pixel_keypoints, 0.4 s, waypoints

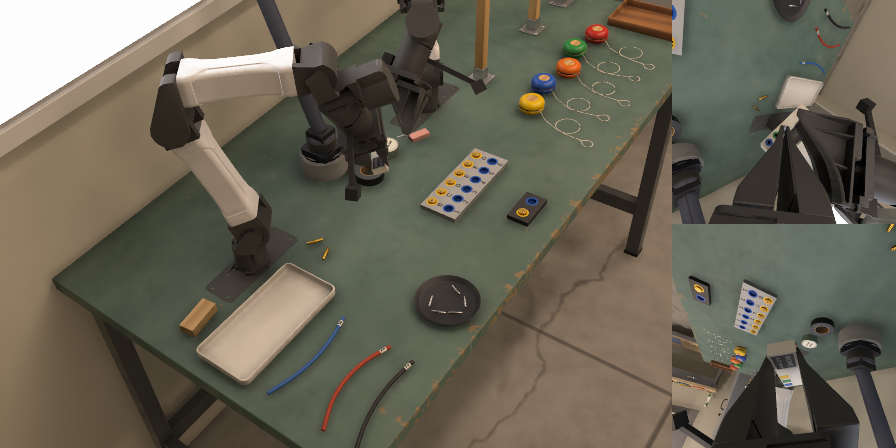R 75 -108 1390, 38 24 89, -92 24 32, 26. L 130 -171 1407, -37 92 10, -35 -4 -94, 3. Camera 1081, -9 -72 -69

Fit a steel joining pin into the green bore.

R517374500550404501532412499 L589268506565361505567363502
